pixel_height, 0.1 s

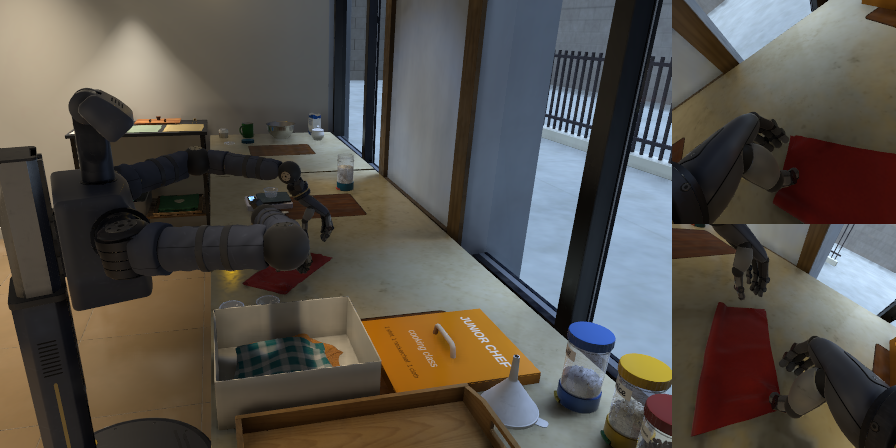R -127 634 1333, -20 95 25, 86 5 51, 42, tips 15 18 124, 21 75 125, 4 76 125, -13 76 122, -28 77 110. L -58 629 1547, -11 98 -18, -97 -15 -19, 42, tips 15 -19 125, 21 -75 125, 4 -75 125, -12 -76 122, -28 -78 110. Base. Camera 707, 1 35 94, 100 -1 0

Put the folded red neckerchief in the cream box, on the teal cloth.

R289263073498488495501t500499500i500501500m500501500r500500500l500502500 L309235078500491497503t500502500i500500500m500498500r500498500l500498500 B500500500
